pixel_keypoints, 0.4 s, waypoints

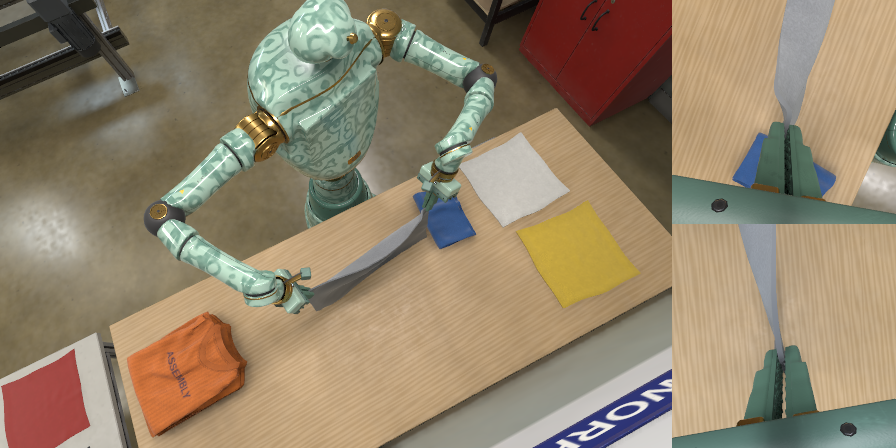R -78 190 1052, 46 21 86, 56 68 -47, 5. L 268 -54 1113, -12 64 76, -59 -66 46, 3. Base. Camera 2189, -9 -36 -93

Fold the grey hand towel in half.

R446597500468594502474609498 L604426500589468498592473502 B500500500
